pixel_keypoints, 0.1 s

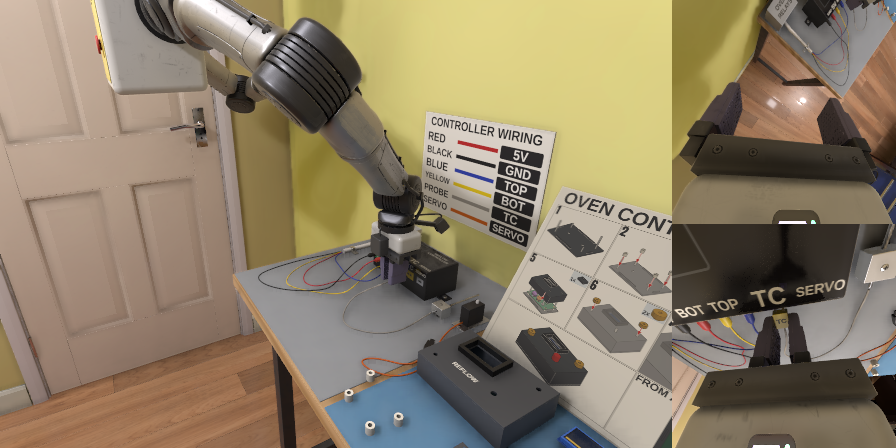R 116 102 820, 1 92 38, 49 33 -81, 14. L -35 -327 1136, 40 91 -12, -54 13 -83, 94. Base. Camera 460, -1 -92 -38

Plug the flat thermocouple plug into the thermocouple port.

R561490504555569497561576510 L470268500 B500500500
